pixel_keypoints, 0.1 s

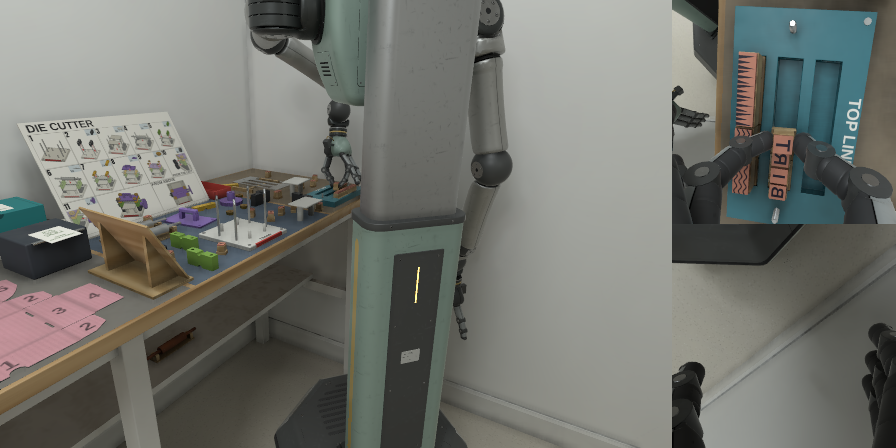R 375 329 1395, 3 93 36, -42 -32 85, 126, tips 0 -75 145, 23 74 147, 0 74 147, -23 74 147. L 2 -140 1384, -3 100 7, -87 -6 48, 13, tips 0 15 145, 23 -88 140, 0 -15 147, -23 -90 140. Base. Camera 1207, 2 -94 -34

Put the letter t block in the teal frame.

R613598500t500500500i500500500m500500500r500500500 L501383501497438499502438504t500495498i500500500m500509497r500495496 B500500500
